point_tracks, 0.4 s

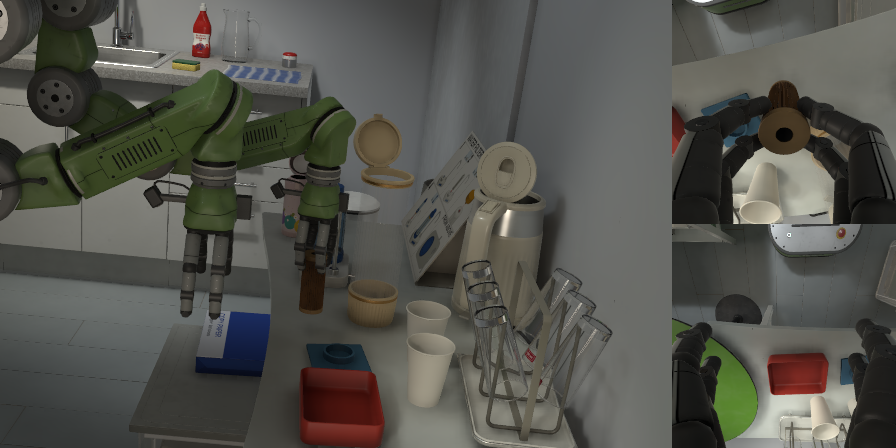R -178 85 1147, -10 94 32, -3 -32 95, 126, tips 18 -74 147, 18 74 147, -18 74 147, -18 -74 147. L -39 67 1489, -10 94 32, 21 -29 93, 22, tips 19 19 146, 18 -19 146, -18 -19 146, -18 20 146. Base. Camera 681, 10 -94 -32
0: (211.1, 202.4, 1.109)
1: (199.7, 306.7, 1.078)
2: (212.5, 265.0, 1.216)
3: (0.018, -0.074, 0.147)
4: (0.018, 0.074, 0.147)
5: (-0.018, 0.074, 0.147)
6: (-0.018, -0.074, 0.147)
10: (320.0, 197.0, 1.451)
11: (316.3, 256.5, 1.509)
12: (310.8, 264.4, 1.470)
13: (0.019, 0.019, 0.146)
14: (0.018, -0.019, 0.146)
15: (-0.018, -0.019, 0.146)
16: (-0.018, 0.020, 0.146)
base: (0.000, 0.000, 0.000)

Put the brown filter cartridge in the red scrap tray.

0: (211.3, 202.7, 1.108)
1: (199.9, 307.0, 1.078)
2: (212.6, 265.2, 1.216)
10: (332.9, 206.8, 1.354)
11: (327.4, 271.6, 1.405)
12: (323.8, 277.2, 1.380)
13: (0.018, 0.006, 0.141)
14: (0.018, -0.001, 0.139)
15: (-0.018, 0.000, 0.139)
16: (-0.018, 0.001, 0.139)
